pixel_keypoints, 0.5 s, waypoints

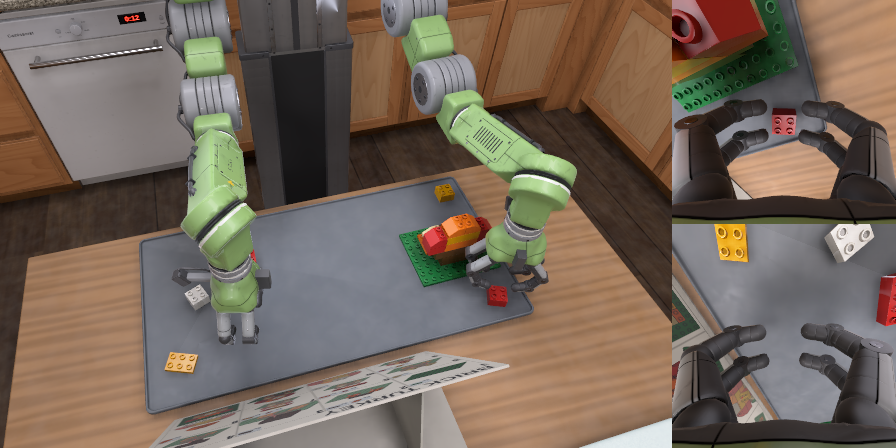R -150 158 847, 0 64 77, 0 -77 64, 34, tips 18 -25 131, 18 25 131, -18 25 131, -18 -25 131. L 295 102 923, 0 64 77, 99 9 -8, 34, tips 18 25 130, 18 -25 131, -18 -25 131, -18 25 131. Base. Camera 806, 0 -65 -76

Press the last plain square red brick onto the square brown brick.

R314639477330715481339674478t500500501i500500500m500500500r500500500 L679522500674585500647581499i500500500m500500500r500500500 B500500500
